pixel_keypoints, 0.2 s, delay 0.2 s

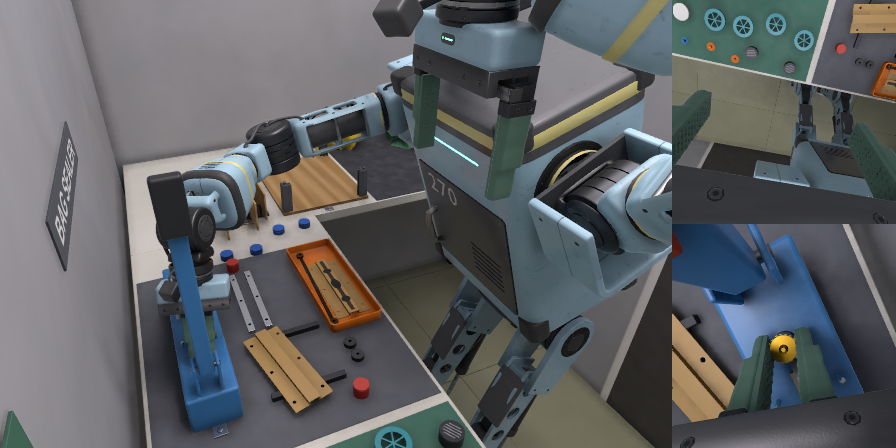R -226 210 818, 6 98 21, -99 9 -12, 19. L 113 -62 450, 1 85 53, -37 -48 79, 110. Base. Camera 1529, -1 -85 -53

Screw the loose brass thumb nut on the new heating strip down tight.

R365583499371685494360683504 L638193500 B500500500
